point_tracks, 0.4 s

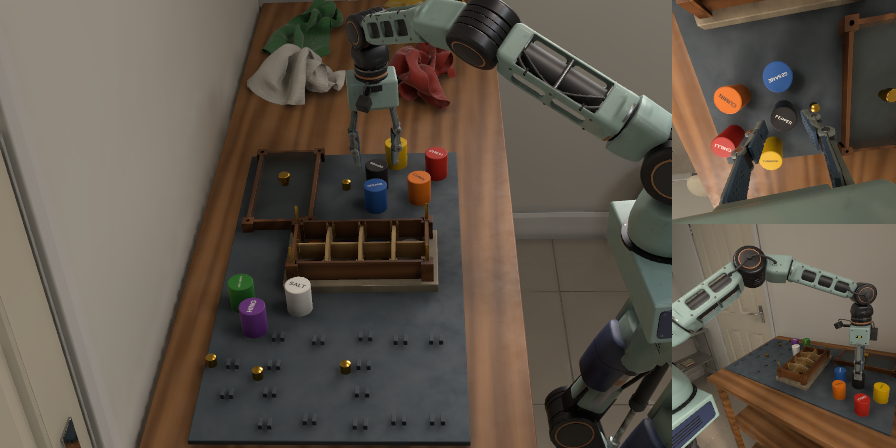R 80 -139 2115, 7 79 60, -100 9 0, 60. Base. Camera 1261, -7 -79 -60
0: (372.0, 101.9, 2.042)
1: (395.0, 151.8, 2.115)
2: (355.1, 155.6, 2.114)
base: (0.000, 0.000, 0.000)

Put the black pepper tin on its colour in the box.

0: (372.2, 107.6, 2.050)
1: (395.2, 157.1, 2.123)
2: (355.3, 160.9, 2.122)
